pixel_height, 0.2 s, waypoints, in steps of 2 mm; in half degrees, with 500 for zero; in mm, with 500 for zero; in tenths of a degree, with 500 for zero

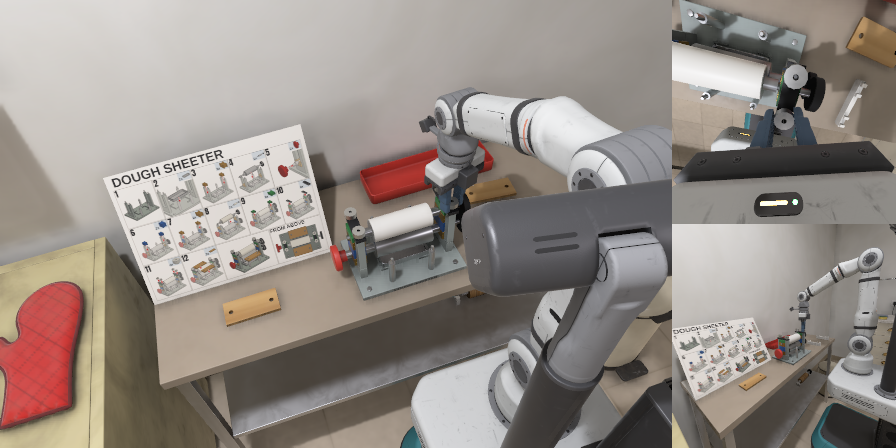R 154 773 710, 0 100 0, 82 0 58, 25. Base. Camera 1697, -8 75 65, 99 10 0

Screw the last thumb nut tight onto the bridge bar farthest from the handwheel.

R450202462500554500475
